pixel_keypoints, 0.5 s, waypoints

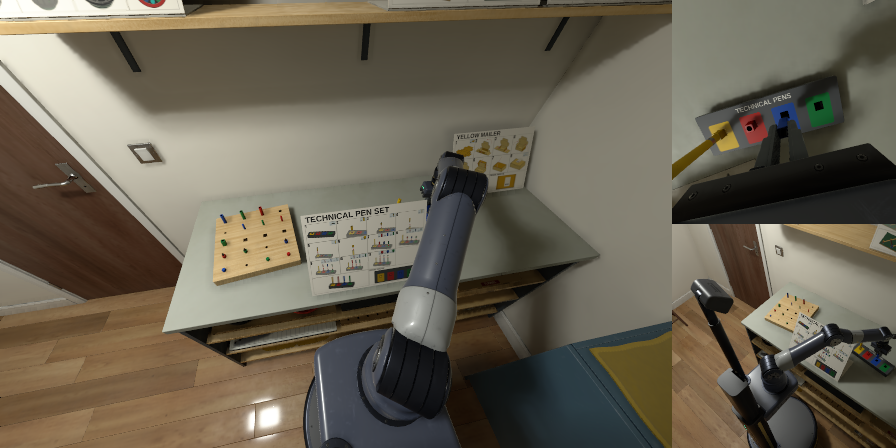R 394 -82 955, 0 57 82, 100 -5 3, 14. Base. Head -9 49. Camera 1598, 0 -65 -76

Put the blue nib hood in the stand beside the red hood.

R599448523587476521592476520 B500500500
